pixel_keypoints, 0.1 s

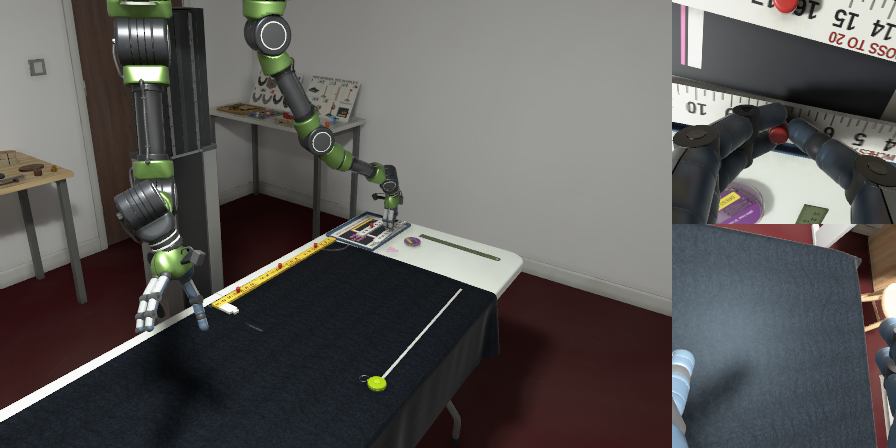R -304 189 1029, 12 96 -24, -50 -15 -85, 126, tips 0 -75 146, 12 74 147, -12 74 147. L 220 8 2180, -3 92 39, 45 -34 83, 3, tips 0 11 146, 12 -7 146, -12 -11 148. Base. Camera 903, 3 -92 -40

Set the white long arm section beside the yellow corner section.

R337555500367646500310647500i500500500m500500500 L556450495554491493553493497t500495498i500501500m500507497 B500500500
